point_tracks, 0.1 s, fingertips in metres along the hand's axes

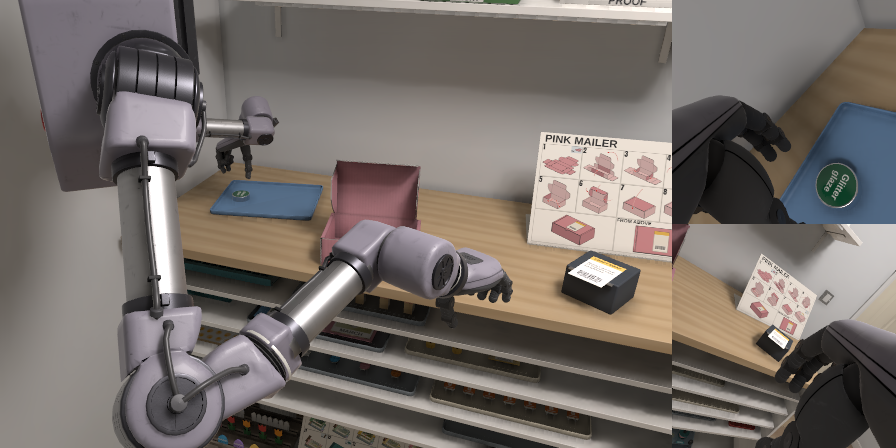R 193 122 885, 20 74 65, 63 -60 49, 52, tips 15 13 124, 24 80 126, 5 80 125, -14 81 121, -35 81 109. L -293 -156 1735, -1 90 44, 82 26 -51, 72, tips 15 -3 125, 24 -90 126, 5 -90 125, -11 -40 66, -27 -38 59. Base. Camera 1593, 1 -90 -44
0: (457.8, 247.5, 0.808)
1: (450.5, 320.3, 0.868)
2: (475.7, 288.3, 0.903)
3 thumb: (0.015, 0.013, 0.124)
4 index: (0.024, 0.080, 0.126)
5 middle: (0.005, 0.080, 0.125)
6 ring: (-0.014, 0.081, 0.121)
7 little: (-0.035, 0.081, 0.109)
10: (233.3, 130.7, 1.682)
11: (247.4, 173.4, 1.711)
12: (224.6, 166.8, 1.758)
13 thumb: (0.015, -0.003, 0.125)
14 index: (0.024, -0.090, 0.126)
15 middle: (0.005, -0.090, 0.125)
16 ring: (-0.011, -0.040, 0.066)
17 little: (-0.027, -0.038, 0.059)
base: (0.000, 0.000, 0.000)

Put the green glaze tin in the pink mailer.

0: (458.2, 247.4, 0.807)
1: (451.1, 320.1, 0.867)
2: (476.2, 288.0, 0.902)
3 thumb: (0.015, 0.014, 0.125)
4 index: (0.023, 0.080, 0.126)
7 little: (-0.036, 0.081, 0.109)
10: (233.7, 130.7, 1.682)
11: (247.7, 173.5, 1.711)
12: (224.9, 166.7, 1.758)
base: (-0.001, -0.001, 0.012)
